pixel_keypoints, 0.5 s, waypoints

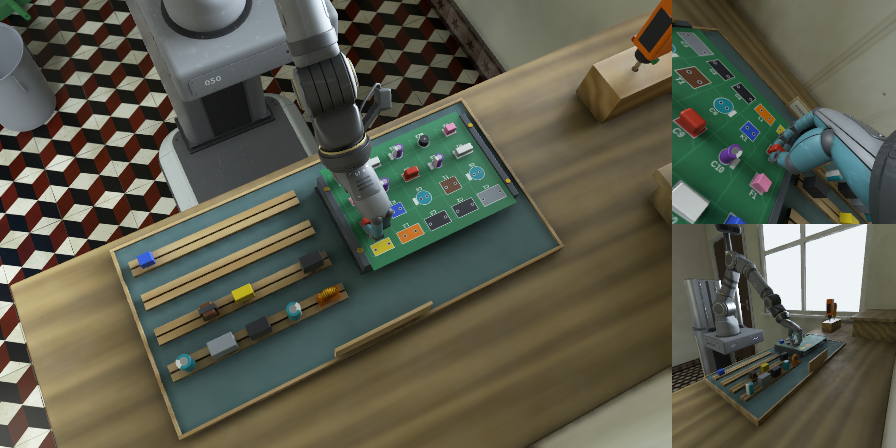R 47 -6 806, 1 39 92, 45 82 -35, 4, tips 13 31 104, 17 48 105, 5 47 104. Base. Camera 796, 1 -38 -92

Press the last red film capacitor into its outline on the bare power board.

R538433500527479502537504500t500498500i500502500m500501500 B500500500
